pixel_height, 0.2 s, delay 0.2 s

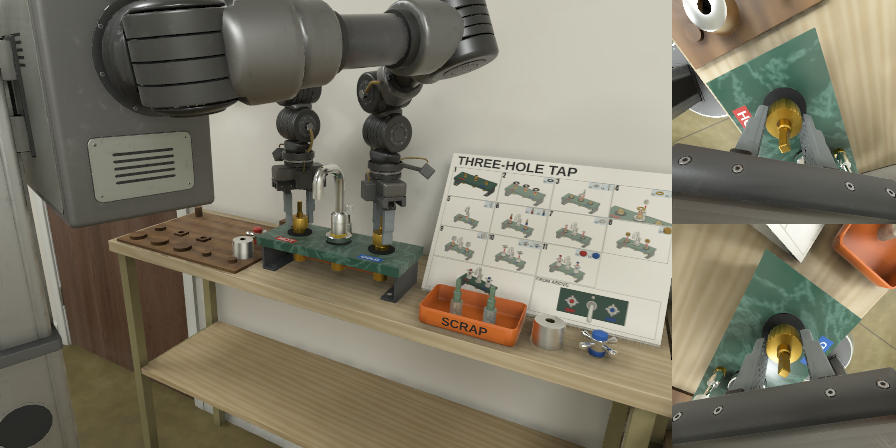R 100 328 928, 0 100 0, 28 0 -96, 38. L -77 328 1028, 0 100 0, 92 0 38, 37. Base. Camera 434, 0 31 95, 100 -1 0

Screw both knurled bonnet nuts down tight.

R381233107501610501490 L299217107500610500463 B500500500
